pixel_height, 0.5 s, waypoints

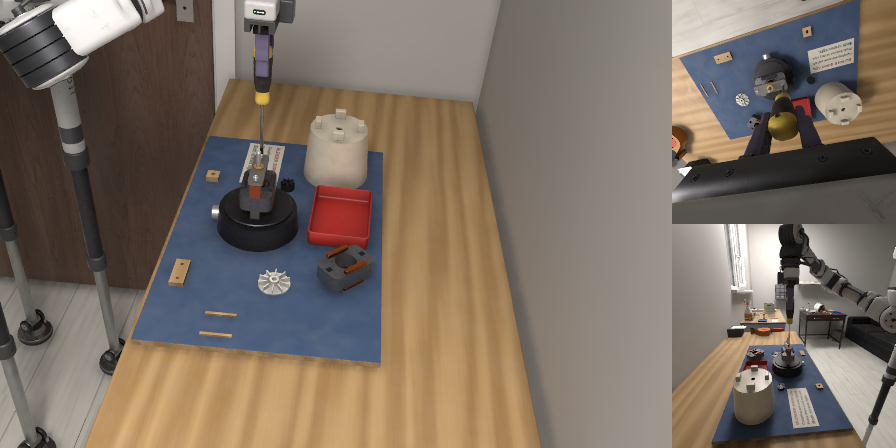R -77 508 1065, 0 100 0, 8 0 100, 32. Base. Camera 827, 5 61 79, 100 -8 0

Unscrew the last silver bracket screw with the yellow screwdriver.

R262063317501369501468 B500500500
